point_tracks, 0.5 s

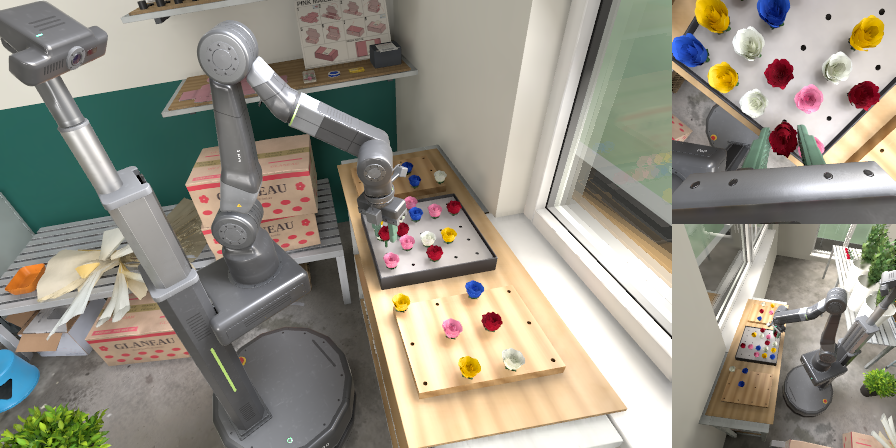R 128 26 975, 20 70 68, 79 30 -54, 34. Base. Camera 751, -12 -78 -62
0: (379.4, 198.2, 0.893)
1: (375.9, 229.8, 0.989)
2: (394.0, 236.5, 0.960)
base: (0.000, 0.000, 0.000)

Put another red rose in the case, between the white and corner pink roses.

0: (380.3, 208.3, 0.910)
1: (377.0, 238.5, 1.006)
2: (394.2, 245.2, 0.978)
